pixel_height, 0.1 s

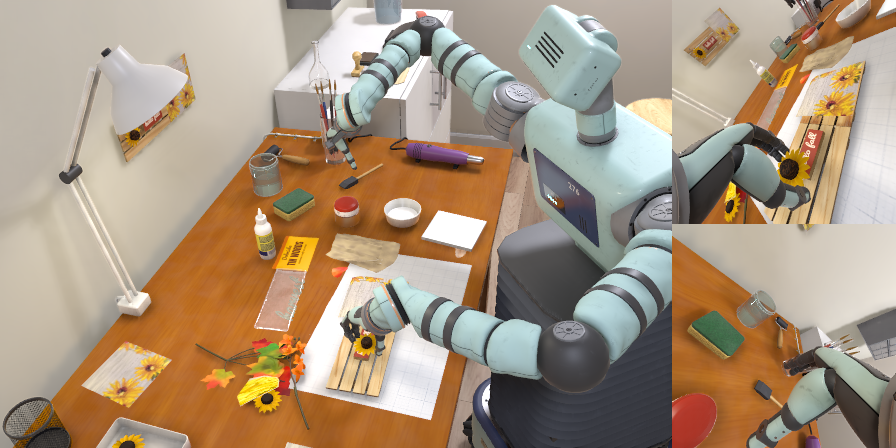R -53 807 1327, 15 99 9, -52 0 85, 81, tips 12 -10 103, 18 89 104, 3 89 105. L -20 897 803, 1 100 0, 70 0 -71, 46, tips 13 -10 105, 17 -68 105, 4 -68 105. Base. Camera 959, -5 61 79, 100 9 0

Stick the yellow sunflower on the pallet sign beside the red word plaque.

R342157152t500500500i500500500m500500500 L356358051500490501498t500499500i500502500m500501499 B500500500
